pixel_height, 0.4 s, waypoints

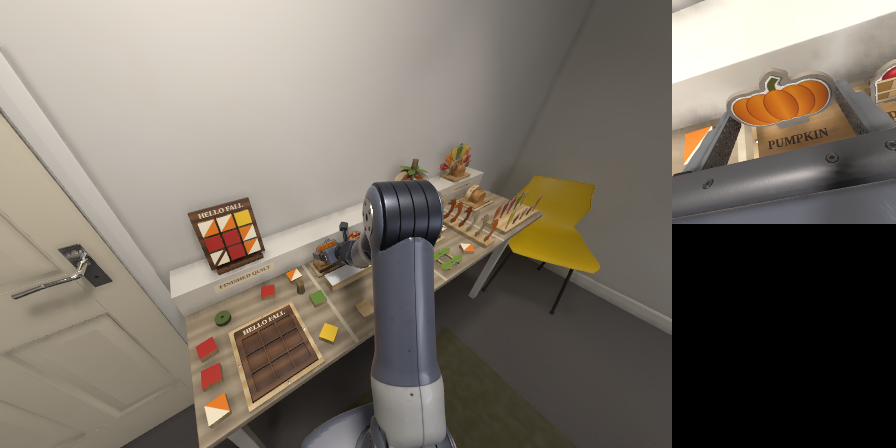R -31 580 623, -45 57 69, 84 0 54, 94. Base. Camera 664, 0 59 81, 100 0 0

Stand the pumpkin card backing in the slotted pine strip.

R326250078500500500490 B500500500
